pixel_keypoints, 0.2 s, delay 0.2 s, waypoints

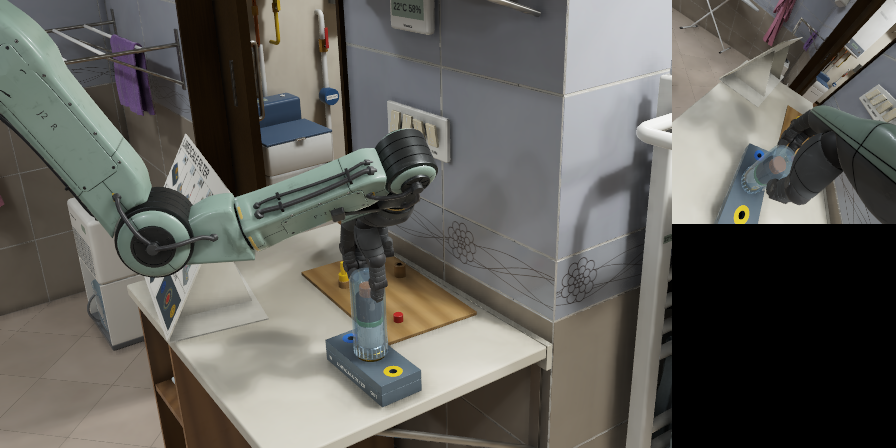R 49 87 1252, 7 91 40, -33 -36 88, 52, tips 19 19 149, 30 91 150, 8 90 150, -13 48 80. Base. Camera 753, -7 -92 -39

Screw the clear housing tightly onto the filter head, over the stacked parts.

R526476500535593505526570494t501515497i500494499m500493498r500501497 B501500500
